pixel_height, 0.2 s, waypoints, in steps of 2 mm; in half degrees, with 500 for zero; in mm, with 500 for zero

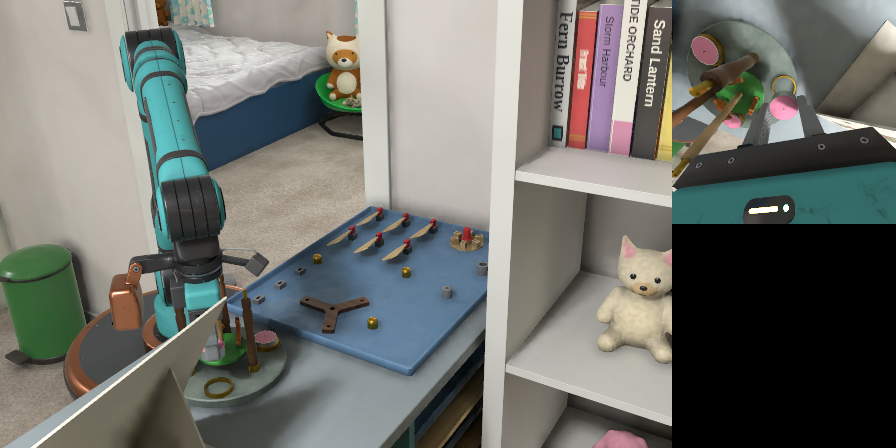R -222 611 919, 0 100 1, 20 1 -98, 37. Camera 1494, -2 42 91, 100 6 0

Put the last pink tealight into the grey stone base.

R214365421500500500495
